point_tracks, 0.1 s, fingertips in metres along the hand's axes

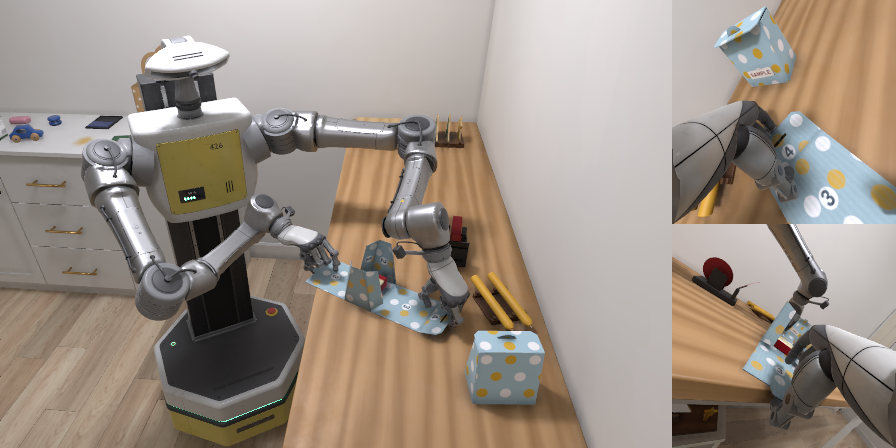R -27 121 1293, 42 87 24, 71 -15 -69, 38, tips 13 13 128, 16 88 129, 7 47 80, -11 43 71. L 234 212 1146, -12 73 67, -63 -58 51, 27, tips 15 -21 122, 17 -81 123, 7 -47 80, -11 -43 71. Base. Camera 1643, -1 -83 -55
0: (304.7, 229.1, 1.264)
1: (317.1, 269.9, 1.313)
2: (332.4, 267.9, 1.273)
3 thumb: (0.013, 0.013, 0.128)
4 index: (0.016, 0.088, 0.129)
5 middle: (0.007, 0.047, 0.080)
6 ring: (-0.011, 0.043, 0.071)
10: (449.7, 280.3, 1.065)
11: (428.1, 307.2, 1.158)
12: (443.1, 320.8, 1.133)
13 thumb: (0.015, -0.021, 0.122)
14 index: (0.017, -0.081, 0.123)
15 middle: (0.007, -0.047, 0.080)
16 ring: (-0.011, -0.043, 0.071)
base: (0.000, 0.000, 0.000)

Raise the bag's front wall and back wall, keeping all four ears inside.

0: (305.4, 227.4, 1.260)
1: (317.9, 268.3, 1.309)
2: (333.1, 266.3, 1.269)
10: (450.0, 279.4, 1.062)
11: (428.3, 306.4, 1.155)
12: (443.4, 320.1, 1.130)
13 thumb: (0.015, -0.020, 0.122)
14 index: (0.016, -0.081, 0.123)
15 middle: (0.007, -0.047, 0.079)
16 ring: (-0.011, -0.043, 0.072)
